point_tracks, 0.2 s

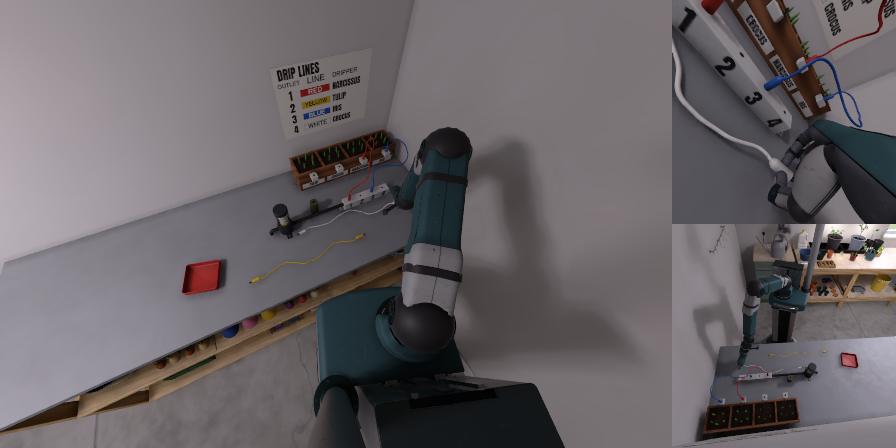R 291 -103 1057, 31 39 87, -16 -88 45, 3, tips 18 34 106, 18 58 107, 7 45 63. Base. Camera 1742, 0 -52 -85
0: (394.4, 187.8, 0.953)
1: (397.3, 203.2, 1.052)
2: (395.9, 199.2, 1.062)
3: (0.018, 0.034, 0.106)
4: (0.018, 0.058, 0.107)
5: (0.007, 0.045, 0.063)
base: (0.000, 0.000, 0.000)

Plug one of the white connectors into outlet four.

0: (393.1, 190.5, 0.967)
1: (397.3, 205.5, 1.063)
2: (395.8, 202.2, 1.073)
3: (0.018, 0.038, 0.105)
4: (0.020, 0.051, 0.104)
5: (0.007, 0.045, 0.062)
